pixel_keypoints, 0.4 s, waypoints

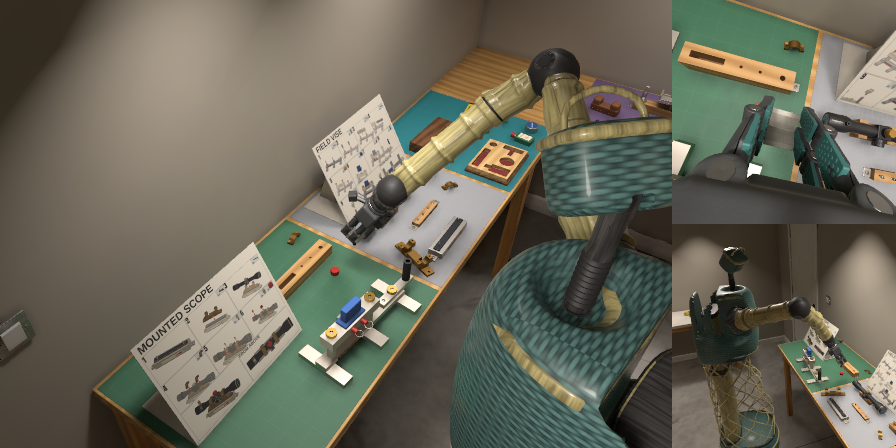R 54 16 1762, -41 45 79, 59 -53 61, 35. Base. Camera 1347, 1 -75 -66

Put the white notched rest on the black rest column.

R583480443560512454564507442 B500500500
